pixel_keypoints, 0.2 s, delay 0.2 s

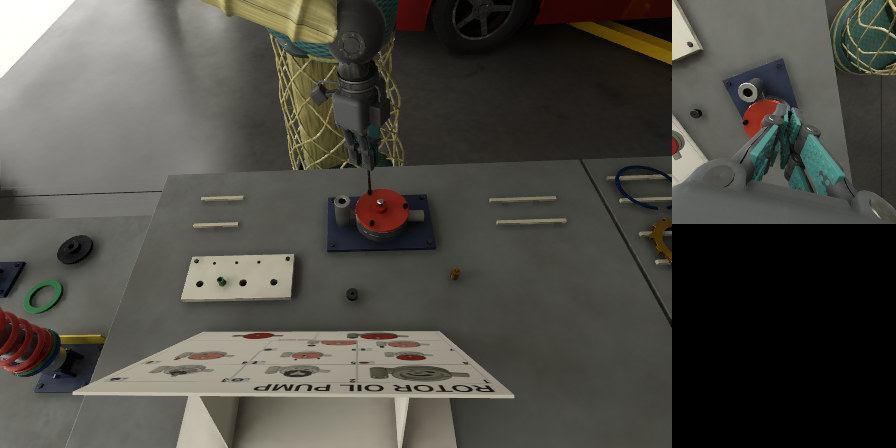R 52 -128 683, 11 61 78, 58 -68 45, 4. Base. Camera 632, -6 -59 -81

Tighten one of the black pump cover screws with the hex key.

R528317495526403501532394497 B500500500
